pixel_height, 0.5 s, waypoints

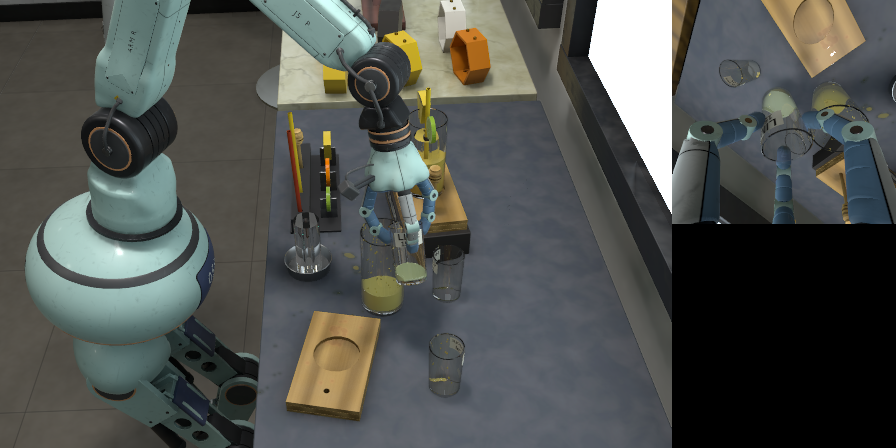R 77 807 962, 15 97 -20, -17 23 96, 45, tips 0 -31 146, 27 15 145, -26 15 145. Base. Camera 997, -2 63 78, 100 4 0

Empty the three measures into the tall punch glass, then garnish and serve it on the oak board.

R390239191500500501485t500520492i476486488m523487490 B500500500
